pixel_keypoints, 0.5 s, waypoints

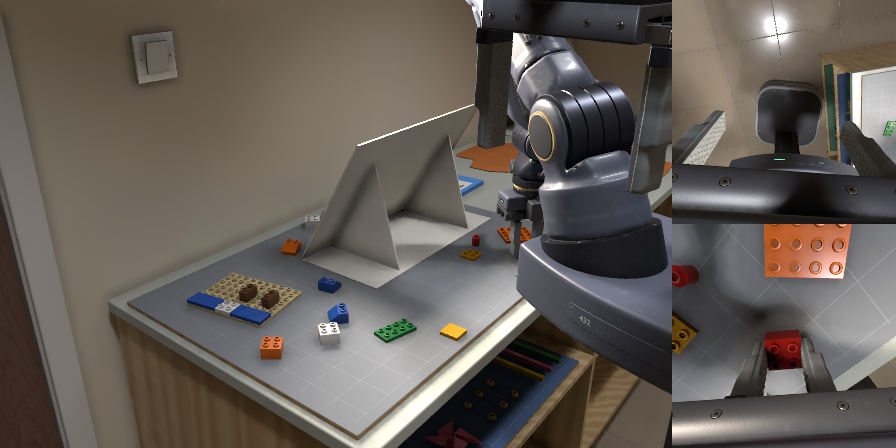R 373 48 1255, 3 92 39, 99 -9 14, 30. L 148 -50 418, 3 92 39, -56 -31 77, 110. Base. Camera 577, -3 -92 -39

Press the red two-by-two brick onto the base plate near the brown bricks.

R691435491680522492690520489 L744114501 B500500500
